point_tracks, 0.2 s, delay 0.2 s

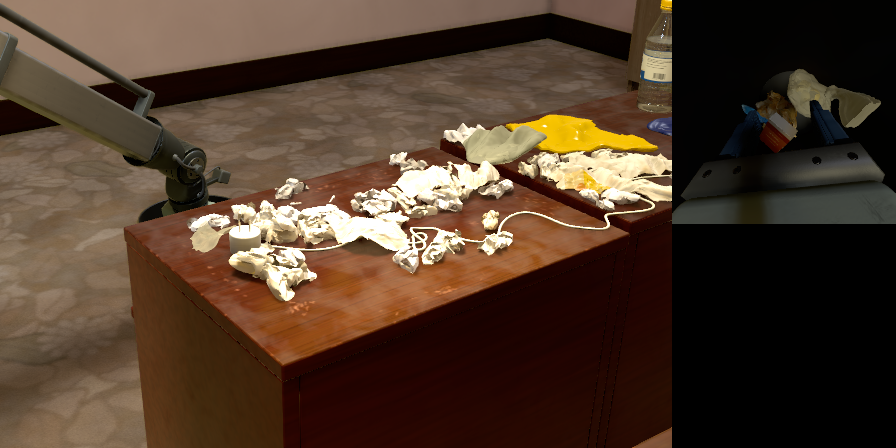R -248 62 1701, 6 77 63, 91 21 -34, 69. Camera 927, 0 -91 -43
0: (189.6, 205.7, 1.625)
1: (179.2, 251.3, 1.716)
2: (221.3, 262.3, 1.685)

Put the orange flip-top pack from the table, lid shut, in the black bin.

0: (189.9, 178.7, 1.611)
1: (181.0, 226.0, 1.704)
2: (223.6, 235.5, 1.673)
